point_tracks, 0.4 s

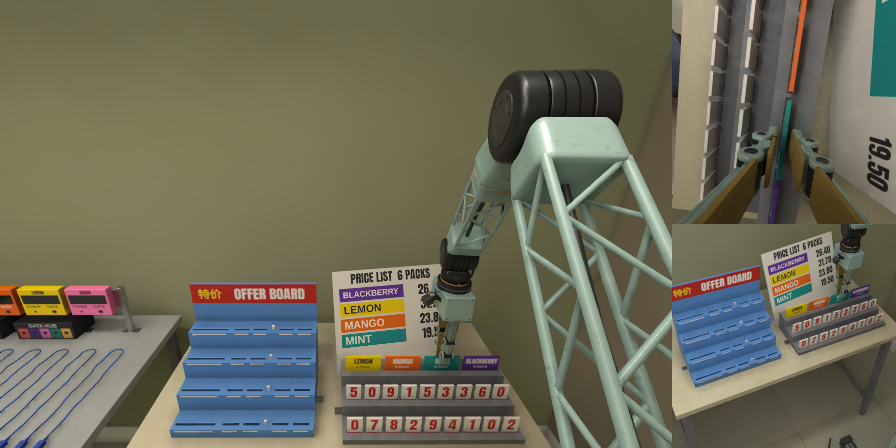R 329 400 942, 0 94 34, -1 -34 94, 18. Base. Camera 857, 0 -94 -34
0: (447.0, 320.4, 0.901)
1: (444.1, 357.6, 0.924)
2: (440.0, 348.4, 0.960)
base: (0.000, 0.000, 0.000)

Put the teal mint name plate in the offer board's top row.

0: (446.7, 323.3, 0.904)
1: (443.9, 360.1, 0.927)
2: (439.7, 350.9, 0.963)
